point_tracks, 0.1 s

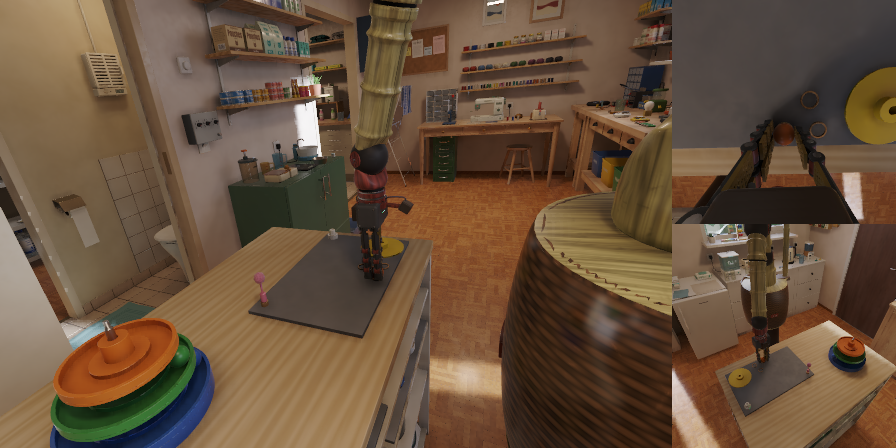R 100 108 819, 10 92 37, 38 -38 84, 33. Base. Camera 458, -10 -92 -37
0: (372.2, 221.9, 0.774)
1: (371.9, 271.6, 0.796)
2: (377.7, 261.2, 0.841)
base: (0.000, 0.000, 0.000)

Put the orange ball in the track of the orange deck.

0: (370.9, 220.3, 0.769)
1: (371.1, 269.5, 0.795)
2: (376.1, 260.8, 0.833)
